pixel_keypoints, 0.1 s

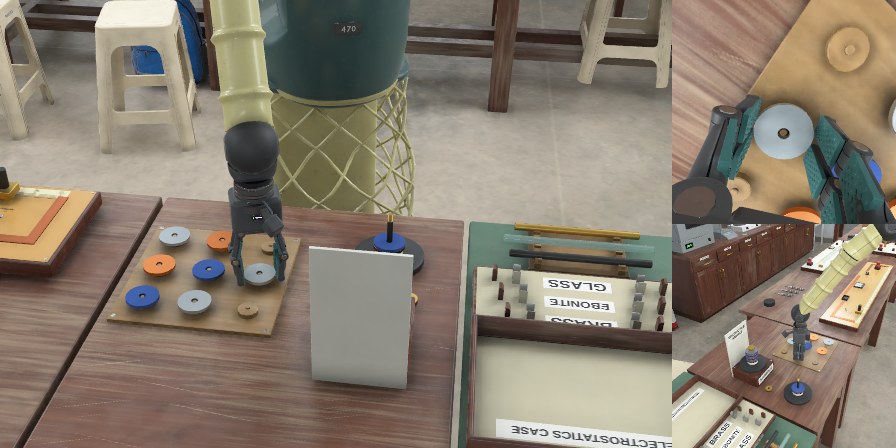R -129 72 1504, 0 83 55, -98 11 -16, 53. Base. Camera 935, 0 -83 -56

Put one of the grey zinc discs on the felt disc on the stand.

R418466497441553497403560498 B500500500
